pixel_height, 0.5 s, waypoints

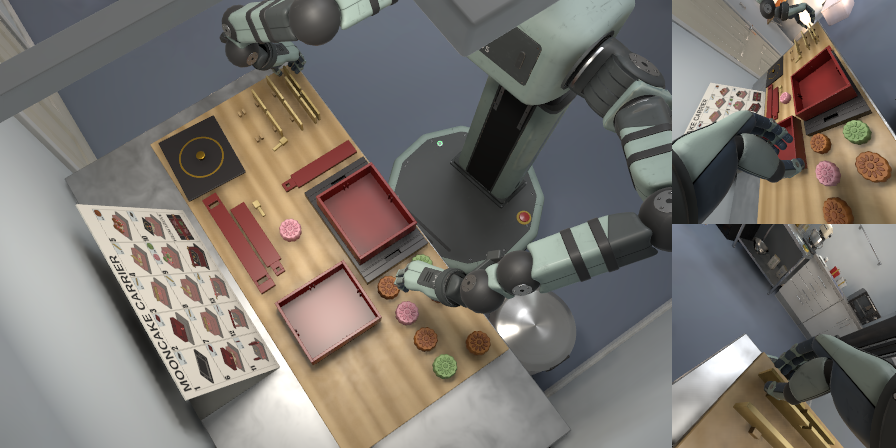R -158 1304 846, 0 100 0, 80 0 60, 21, tips 12 23 105, 18 56 106, 3 56 105, -10 56 102. L 126 1174 288, 0 100 -1, 87 0 -49, 24, tips 13 -21 104, 18 -58 105, 3 -58 105, -11 -58 102. Base. Camera 1351, -3 94 33, 100 3 0

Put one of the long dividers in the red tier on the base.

R285070036500500500499t500500500i500500500m500500500r500500500 L420282177t500500500i500500500m500500500r500500500 B500500500
